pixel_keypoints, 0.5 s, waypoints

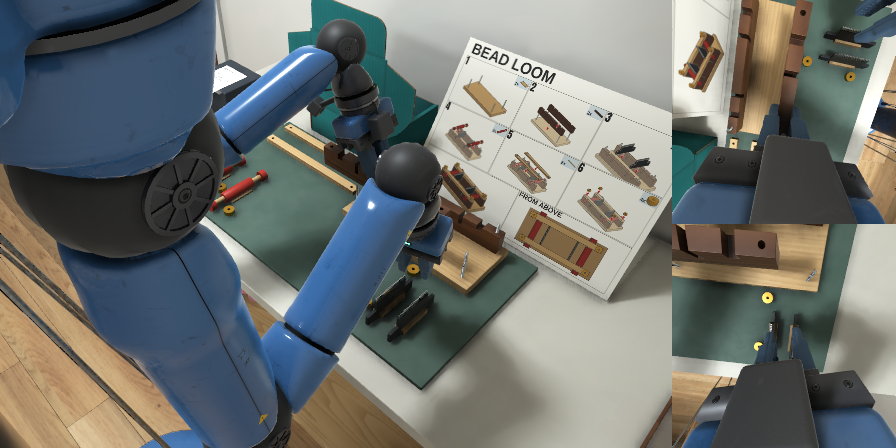R 118 59 834, 16 52 84, 88 31 -36, 24. L 75 -79 938, 30 82 48, -69 54 -49, 17. Base. Camera 734, -1 -72 -69

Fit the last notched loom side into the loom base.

R558536469559583475582607466 L555357481568462483575454474 B500500500
